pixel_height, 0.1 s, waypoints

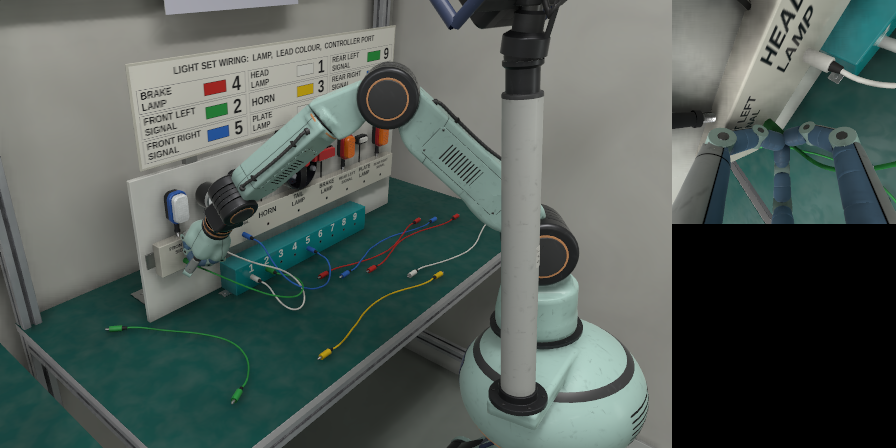R -297 638 1074, -45 80 39, 61 60 -52, 1, tips 0 -8 131, 9 2 134, -9 2 135. Base. Camera 774, 1 44 90, 100 -2 0

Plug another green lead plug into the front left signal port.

R194265135500500500499t500497500i497501494m503501495 B500500500
